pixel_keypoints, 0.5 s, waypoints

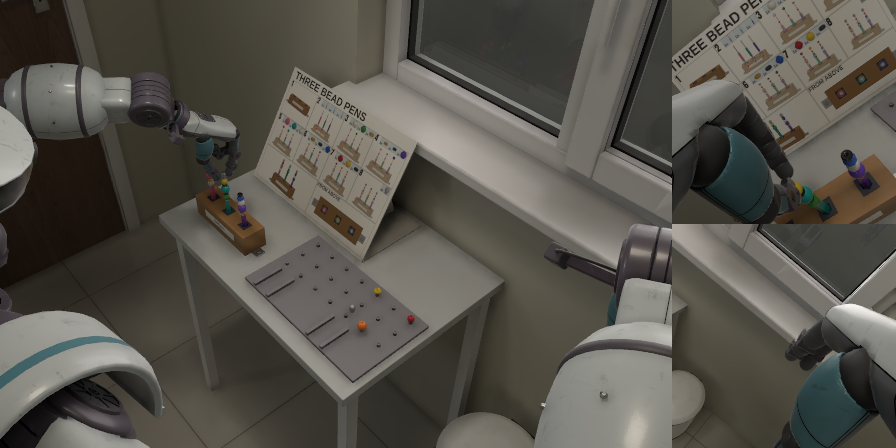R 345 142 811, -1 75 67, 64 -51 58, 119, tips 21 -14 152, 30 130 154, 6 130 155. L -252 -119 1523, 3 73 69, -80 43 -41, 0, tips 22 -43 153, 24 -71 155, 9 -55 88. Base. Camera 1823, 0 -74 -67

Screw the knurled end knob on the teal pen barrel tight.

R820572499 L379353500384421501390417499t497487497i504513496m500500500 B500500500
